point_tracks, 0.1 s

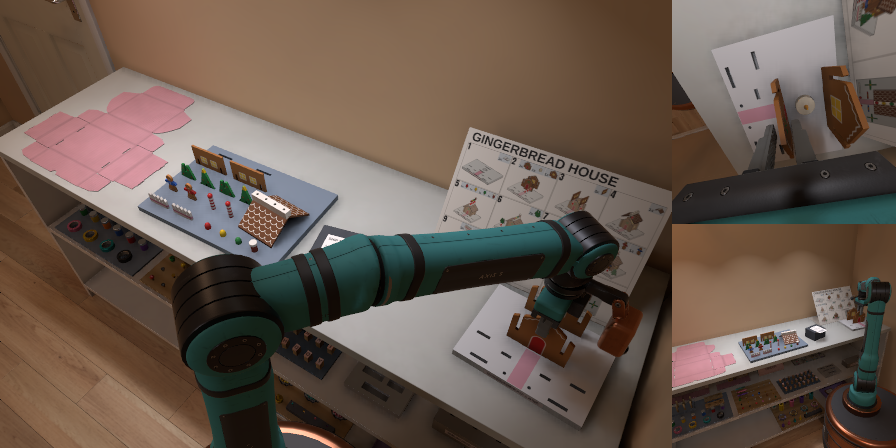R 391 187 976, 5 70 72, 63 -58 52, 22. Camera 959, -5 -69 -72
0: (562.3, 284.4, 0.890)
1: (540.4, 331.6, 0.965)
2: (549.9, 316.2, 0.987)

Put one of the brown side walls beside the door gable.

0: (566.1, 272.9, 0.869)
1: (543.5, 322.1, 0.944)
2: (553.1, 306.6, 0.966)
